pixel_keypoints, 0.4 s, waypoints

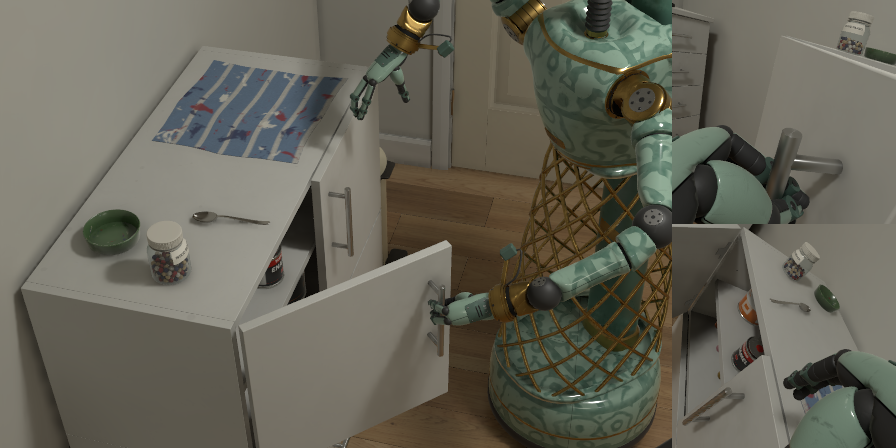R 87 -219 2080, 5 76 64, -88 33 -33, 81, tips 13 -10 103, 18 89 104, 3 90 105. L 173 142 1954, -53 -3 85, 77 -44 47, 0, tips 12 -40 102, 18 -41 105, 3 -37 103. Camera 2129, -5 -76 -64

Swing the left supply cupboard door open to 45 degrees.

R544240500569311500522335500 L641628499601615499593623499t500507501i500493500m500492501
